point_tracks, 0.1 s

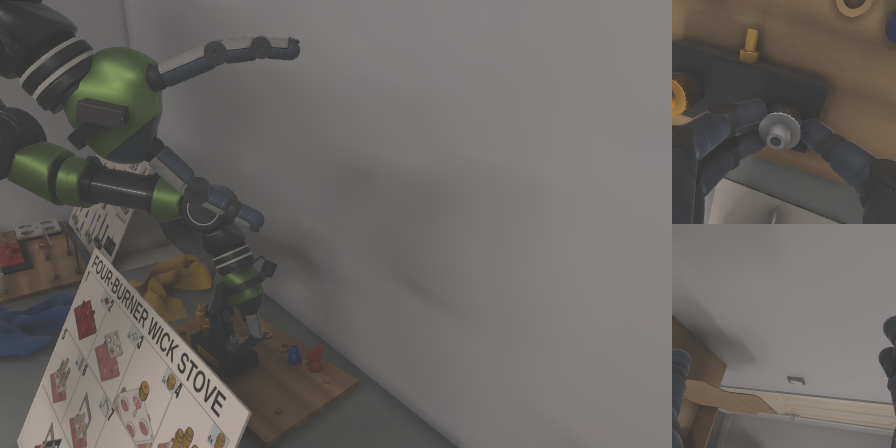R -61 -73 426, 97 18 18, 23 -91 -34, 126, tips 0 -75 146, 12 74 147, -12 74 147. L -168 197 850, -14 87 47, 77 39 -50, 22, tips 0 19 146, 12 -20 146, -12 -19 146. Base. Camera 562, 0 -93 -37
0: (112.4, 103.9, 0.404)
1: (246.6, 215.7, 0.451)
2: (279.1, 46.4, 0.401)
3: (0.000, -0.075, 0.146)
4: (0.012, 0.074, 0.147)
5: (-0.012, 0.074, 0.147)
10: (238.1, 282.4, 0.793)
11: (242.9, 347.2, 0.839)
12: (226.1, 334.6, 0.860)
13: (0.000, 0.019, 0.146)
14: (0.012, -0.020, 0.146)
15: (-0.012, -0.019, 0.146)
base: (0.000, 0.000, 0.000)

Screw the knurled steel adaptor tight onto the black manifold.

0: (112.5, 103.7, 0.404)
1: (246.6, 215.7, 0.450)
2: (279.3, 46.4, 0.401)
10: (229.3, 285.7, 0.785)
11: (234.4, 346.9, 0.839)
12: (232.7, 336.8, 0.858)
13: (0.000, 0.002, 0.138)
14: (0.012, -0.005, 0.141)
15: (-0.012, -0.004, 0.141)
